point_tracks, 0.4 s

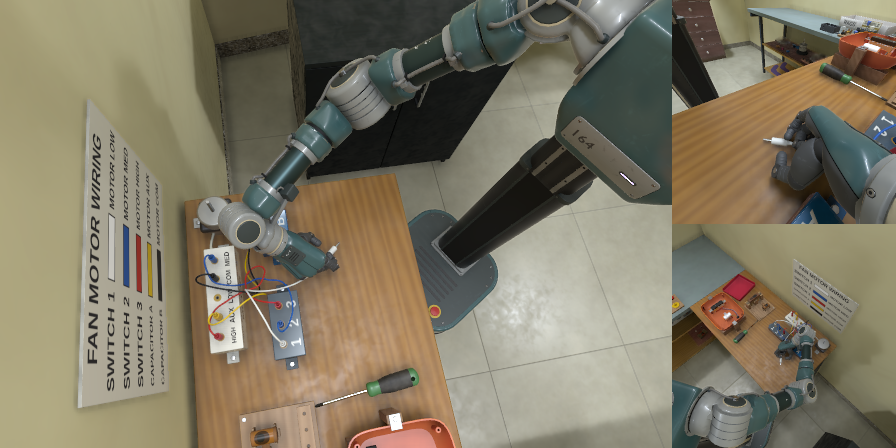R -25 56 880, 33 -5 94, 68 71 -20, 10, tips 18 29 106, 17 65 108, 6 44 74, -10 41 65, -21 39 59. Base. Camera 865, 6 -33 -94
0: (301.1, 255.1, 0.767)
1: (319.1, 243.5, 0.883)
2: (328.3, 253.3, 0.877)
3: (0.018, 0.029, 0.106)
4: (0.017, 0.065, 0.108)
5: (0.006, 0.044, 0.074)
6: (-0.010, 0.041, 0.065)
7: (-0.021, 0.039, 0.059)
base: (0.000, 0.000, 0.000)

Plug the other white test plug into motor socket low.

0: (309.6, 258.6, 0.770)
1: (323.0, 246.5, 0.888)
2: (333.1, 255.3, 0.882)
5: (0.006, 0.043, 0.075)
6: (-0.010, 0.041, 0.066)
